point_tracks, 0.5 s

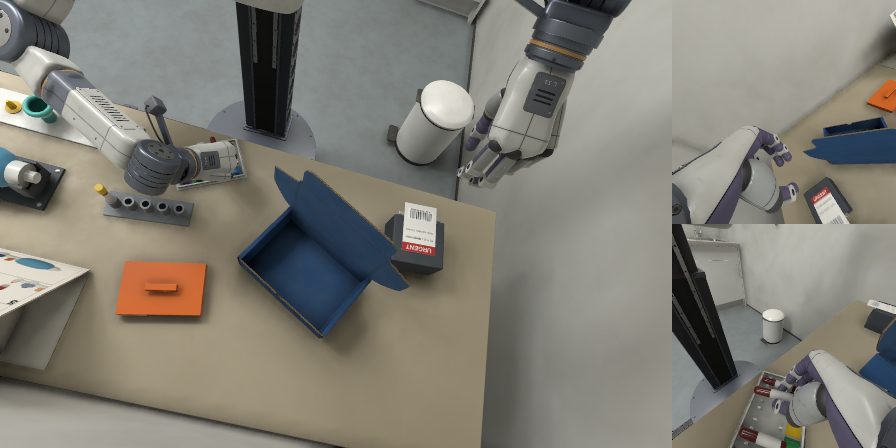R -267 -157 817, -31 -17 93, 95 -15 29, 1, tips 15 35 125, 16 59 126, 6 44 68, -10 42 60, -21 41 55. L 181 -88 490, -18 31 93, 20 -92 34, 30, tips 15 -24 124, 24 -69 125, 7 -70 125, -10 -40 66, -21 -39 60. Camera 1612, 18 -31 -93
0: (215.4, 151.9, 0.705)
1: (210.2, 152.8, 0.814)
2: (219.9, 151.9, 0.820)
3: (0.015, 0.035, 0.125)
4: (0.016, 0.059, 0.126)
5: (0.006, 0.044, 0.068)
6: (-0.010, 0.042, 0.060)
7: (-0.021, 0.041, 0.055)
10: (531.5, 101.1, 0.378)
11: (471.9, 141.2, 0.499)
12: (469.1, 173.1, 0.481)
13: (0.015, -0.024, 0.124)
14: (0.024, -0.069, 0.125)
15: (0.007, -0.070, 0.125)
16: (-0.010, -0.040, 0.066)
17: (-0.021, -0.039, 0.060)

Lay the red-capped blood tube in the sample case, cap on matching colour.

0: (219.9, 158.8, 0.717)
1: (213.6, 153.3, 0.824)
2: (222.7, 151.8, 0.829)
3: (0.015, 0.041, 0.123)
4: (0.017, 0.053, 0.124)
5: (0.006, 0.044, 0.067)
7: (-0.021, 0.041, 0.054)
10: (531.6, 101.1, 0.378)
11: (472.0, 141.2, 0.499)
12: (469.1, 173.1, 0.481)
13: (0.015, -0.025, 0.124)
14: (0.024, -0.068, 0.125)
15: (0.006, -0.069, 0.125)
17: (-0.021, -0.039, 0.059)
